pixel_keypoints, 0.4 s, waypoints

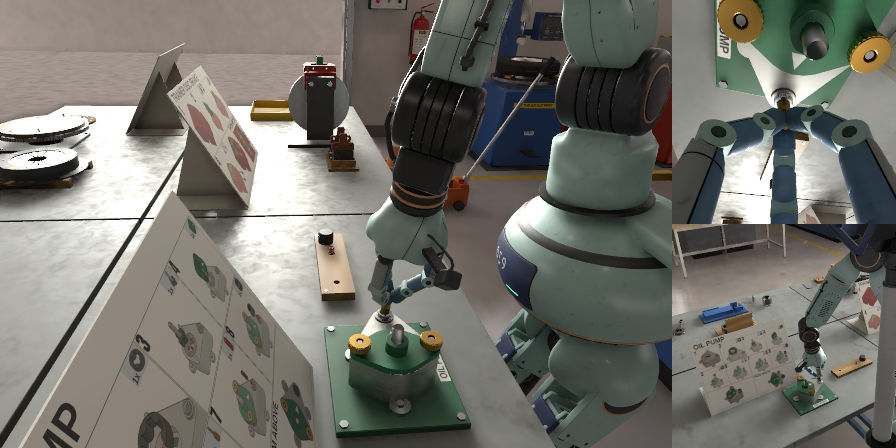R 72 89 605, -11 77 63, -98 -20 7, 0, tips 0 -7 147, 8 4 147, -7 4 147. Base. Camera 456, 2 -89 -45

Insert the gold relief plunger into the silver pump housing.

R561475552557596515545594516t500509496i488493493m512495493 B500500500
